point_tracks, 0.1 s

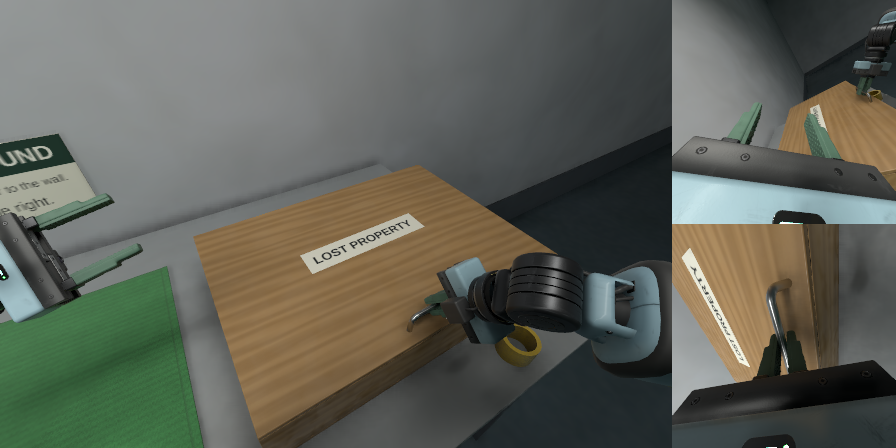R 173 140 538, -30 30 91, 40 90 -17, 10. L -276 4 388, 80 -47 38, 49 87 6, 61. Base. Head 0 40. Camera 615, 0 -76 -64
0: (485.3, 297.7, 0.429)
1: (430.6, 295.6, 0.540)
2: (438.5, 311.8, 0.535)
10: (-0.6, 277.5, 0.343)
11: (131.7, 253.7, 0.390)
12: (97.7, 197.8, 0.386)
base: (0.000, 0.000, 0.000)
head: (-0.001, 0.701)

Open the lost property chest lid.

0: (485.1, 295.6, 0.427)
1: (430.6, 293.7, 0.538)
2: (437.9, 308.5, 0.534)
10: (-0.9, 277.5, 0.343)
11: (131.4, 253.8, 0.390)
12: (97.4, 197.9, 0.386)
head: (-0.004, 0.701)
